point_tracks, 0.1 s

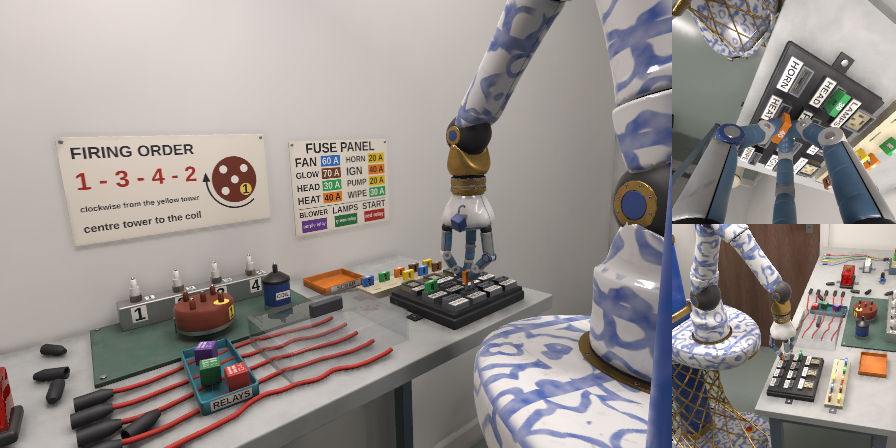R 246 90 709, 7 97 22, -53 -15 83, 0, tips 0 -10 145, 4 5 144, -5 5 144. Base. Camera 304, -6 -98 -17
0: (467.0, 208.1, 0.683)
1: (471.1, 272.6, 0.700)
2: (462.3, 269.8, 0.717)
3: (0.000, -0.010, 0.145)
4: (0.004, 0.005, 0.144)
5: (-0.005, 0.005, 0.144)
base: (0.000, 0.000, 0.000)

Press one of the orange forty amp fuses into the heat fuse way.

0: (466.8, 207.9, 0.683)
1: (482.7, 276.0, 0.679)
2: (451.5, 266.5, 0.738)
3: (0.000, 0.025, 0.116)
4: (-0.033, -0.019, 0.098)
5: (0.032, -0.019, 0.099)
